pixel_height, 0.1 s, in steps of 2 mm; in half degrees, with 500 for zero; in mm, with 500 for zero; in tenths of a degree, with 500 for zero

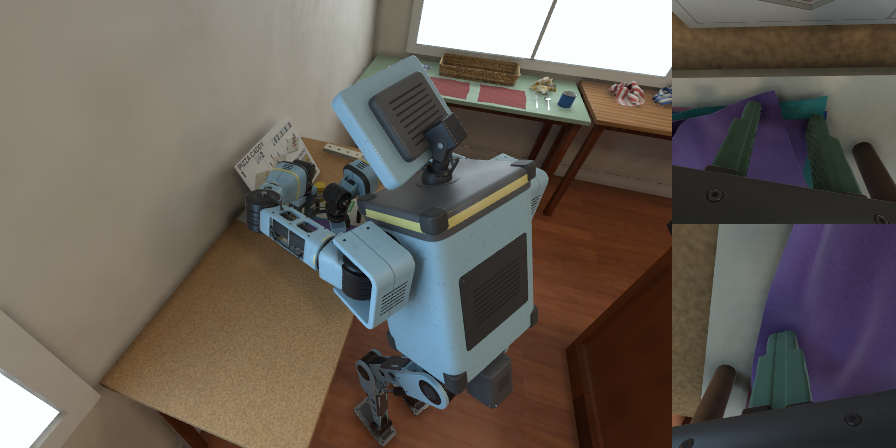R 25 907 852, 1 100 0, -16 0 99, 0. L -100 906 978, -2 100 -3, 55 4 83, 37. Base. Camera 1749, 2 69 72, 100 -3 0

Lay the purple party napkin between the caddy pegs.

R335241420500500500501 L303216420499500501496 B500500500
